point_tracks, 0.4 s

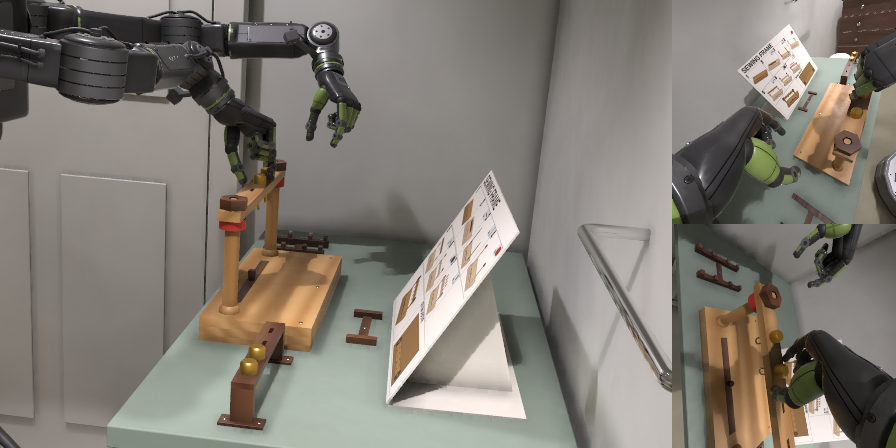R -142 -87 1552, 17 98 -4, 79 -11 61, 26, tips 15 19 124, 15 77 125, 7 43 68, -10 43 59, -22 41 54. L -26 -171 1731, -31 95 1, -68 -23 70, 37, tips 15 -11 124, 15 -82 125, 6 -44 74, -10 -40 66, -21 -39 59. Base. Camera 547, 7 -96 -25
0: (243.7, 107.9, 1.557)
1: (243.9, 175.1, 1.538)
2: (265.6, 173.2, 1.566)
3: (0.015, 0.019, 0.124)
4: (0.015, 0.077, 0.125)
5: (0.007, 0.043, 0.068)
6: (-0.010, 0.043, 0.059)
7: (-0.022, 0.041, 0.054)
10: (340.8, 78.8, 1.729)
11: (312.4, 134.3, 1.751)
12: (331.4, 138.9, 1.711)
13: (0.015, -0.011, 0.124)
14: (0.015, -0.082, 0.125)
15: (0.006, -0.044, 0.074)
16: (-0.010, -0.040, 0.066)
17: (-0.021, -0.039, 0.059)
base: (0.000, 0.000, 0.000)

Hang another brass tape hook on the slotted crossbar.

0: (242.1, 95.0, 1.551)
1: (242.9, 162.5, 1.533)
2: (263.5, 160.8, 1.560)
3: (0.016, 0.020, 0.124)
4: (0.015, 0.073, 0.125)
5: (0.007, 0.044, 0.074)
6: (-0.010, 0.041, 0.065)
7: (-0.021, 0.039, 0.059)
10: (340.9, 78.9, 1.730)
11: (312.6, 134.4, 1.752)
12: (331.6, 139.0, 1.712)
17: (-0.021, -0.040, 0.059)
